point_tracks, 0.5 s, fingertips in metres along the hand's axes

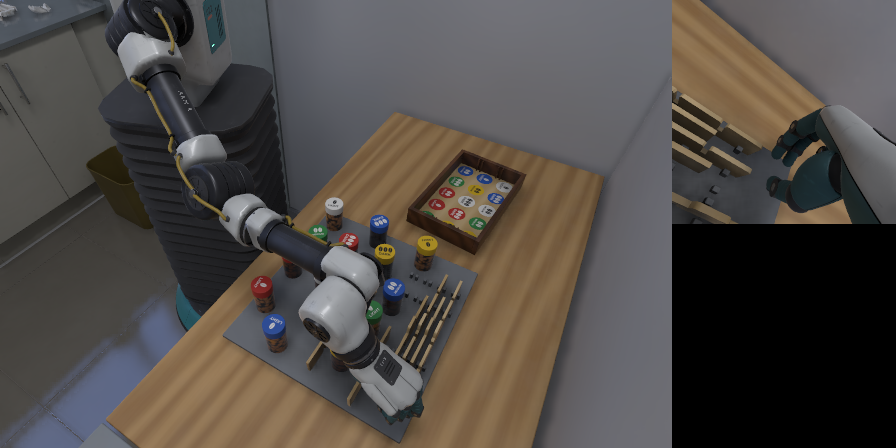R 92 283 697, 0 69 72, 86 37 -36, 17, tips 15 30 125, 24 63 125, 6 63 126, -10 40 66, -21 39 59. Base. Camera 757, 0 -69 -72
0: (399.3, 363.5, 0.610)
1: (381.3, 391.1, 0.704)
2: (402.1, 402.9, 0.690)
3 thumb: (0.015, 0.030, 0.125)
4 index: (0.024, 0.063, 0.125)
5 middle: (0.006, 0.063, 0.126)
6 ring: (-0.010, 0.040, 0.066)
7 little: (-0.021, 0.039, 0.059)
base: (0.000, 0.000, 0.000)

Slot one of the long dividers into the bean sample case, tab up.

0: (403.4, 357.8, 0.633)
1: (385.6, 385.5, 0.726)
2: (405.6, 396.7, 0.713)
3 thumb: (0.015, 0.031, 0.125)
4 index: (0.024, 0.062, 0.126)
